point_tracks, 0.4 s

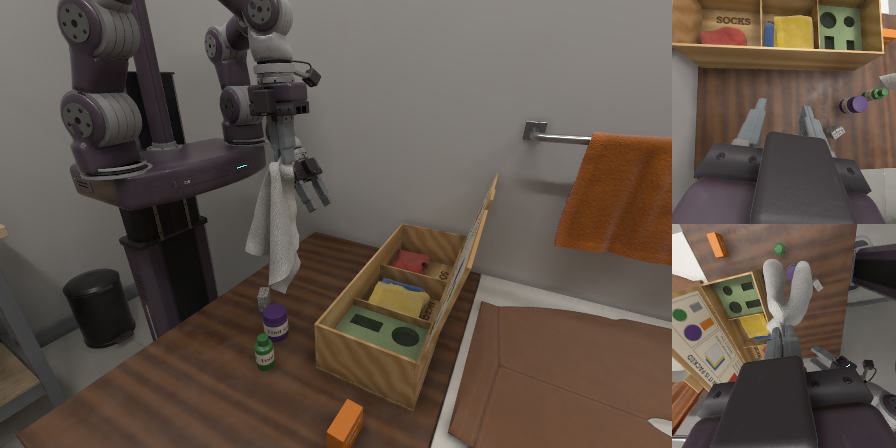R -95 -125 587, 5 92 39, -87 -15 48, 6. L -45 -55 857, 47 88 -3, -63 32 -71, 49. Base. Camera 532, -1 -91 -41
0: (275.6, 84.5, 0.540)
1: (289.2, 155.7, 0.580)
2: (278.1, 155.0, 0.593)
10: (297.3, 163.7, 0.860)
11: (309.6, 206.3, 0.832)
12: (326.6, 199.3, 0.881)
base: (0.000, 0.000, 0.000)

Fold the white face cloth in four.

0: (299.2, 95.6, 0.595)
1: (309.3, 159.7, 0.639)
2: (298.4, 159.2, 0.646)
10: (296.2, 167.0, 0.861)
11: (308.8, 209.1, 0.829)
12: (326.3, 202.0, 0.878)
